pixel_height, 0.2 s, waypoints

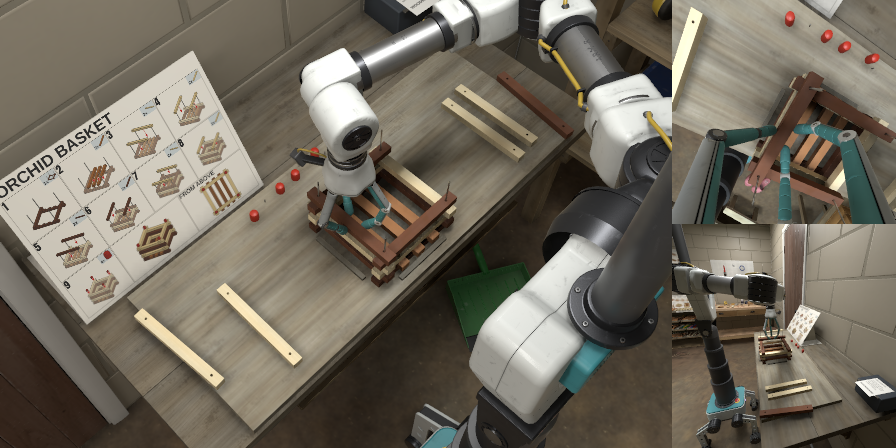R 15 1150 710, 4 100 4, 72 -5 69, 30, tips 0 -19 199, 19 12 200, -18 13 200. Base. Camera 1264, -1 85 52, 100 1 0

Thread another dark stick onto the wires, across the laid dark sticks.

R357210135499500501512t500493501i505502500m495502500 B500501500
